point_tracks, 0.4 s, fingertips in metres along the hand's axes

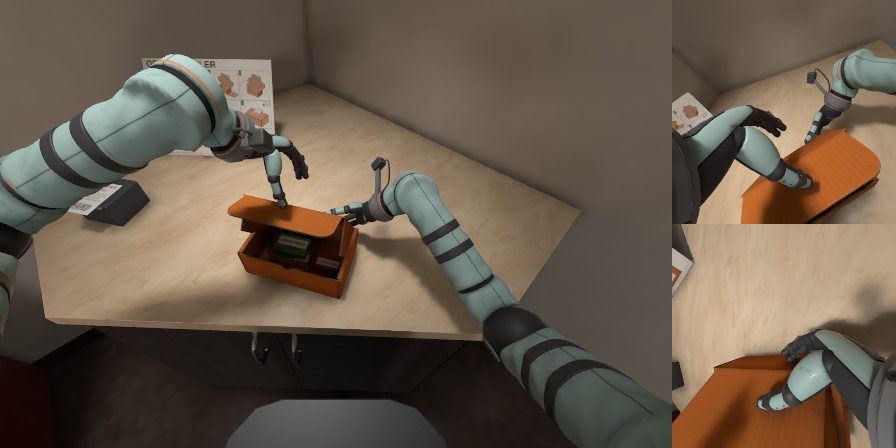R -13 -11 606, -98 18 8, 13 30 95, 63, tips 12 1 105, 17 77 105, 4 77 105. L -72 -63 440, 29 73 62, -30 69 -67, 68, tips 12 1 105, 18 -80 105, 3 -79 105. Base. Head 0 45. Camera 532, 0 -67 -74
0: (380.5, 208.7, 0.596)
1: (326.5, 212.5, 0.567)
2: (331.9, 223.6, 0.645)
3 thumb: (0.012, 0.001, 0.105)
4 index: (0.017, 0.077, 0.105)
5 middle: (0.004, 0.077, 0.105)
10: (259.2, 116.1, 0.365)
11: (280.9, 202.3, 0.411)
12: (302.2, 171.4, 0.470)
13 thumb: (0.012, 0.001, 0.105)
14 index: (0.018, -0.080, 0.105)
15 middle: (0.003, -0.079, 0.105)
base: (0.000, 0.000, 0.000)
head: (0.001, 0.780)

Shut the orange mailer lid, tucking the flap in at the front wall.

0: (380.8, 208.5, 0.596)
1: (326.8, 212.3, 0.567)
2: (332.1, 223.4, 0.645)
3 thumb: (0.012, 0.002, 0.105)
4 index: (0.017, 0.077, 0.106)
10: (258.5, 126.5, 0.368)
11: (281.1, 210.2, 0.417)
12: (302.0, 177.6, 0.474)
13 thumb: (0.012, 0.002, 0.104)
15 middle: (0.003, -0.080, 0.105)
